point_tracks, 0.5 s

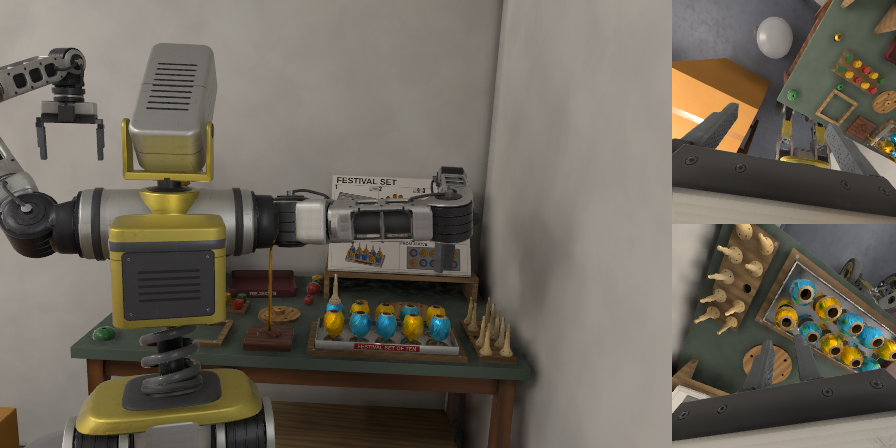R 258 101 1321, -5 98 20, -73 10 -68, 26. L -614 -161 1279, -4 98 20, 97 -2 26, 110. Base. Camera 547, 4 -98 -20
0: (446.7, 216.2, 1.297)
1: (447.8, 263.7, 1.336)
2: (436.5, 266.6, 1.305)
10: (68.3, 101.1, 1.255)
11: (101.5, 154.3, 1.296)
12: (40.7, 153.3, 1.263)
base: (0.000, 0.000, 0.000)

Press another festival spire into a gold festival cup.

0: (478.4, 241.2, 1.349)
1: (478.9, 286.2, 1.389)
2: (468.7, 289.6, 1.358)
10: (68.5, 100.7, 1.255)
11: (101.6, 153.9, 1.296)
12: (40.8, 153.0, 1.263)
